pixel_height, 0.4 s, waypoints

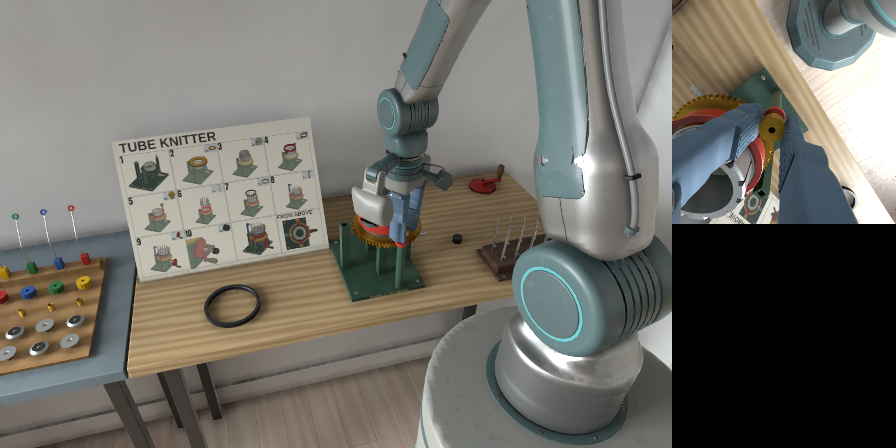R 105 571 733, 0 100 -1, -60 -1 -80, 23. Base. Camera 727, -2 60 80, 100 3 0

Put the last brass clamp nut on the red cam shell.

R396231155500562499477 B500500500
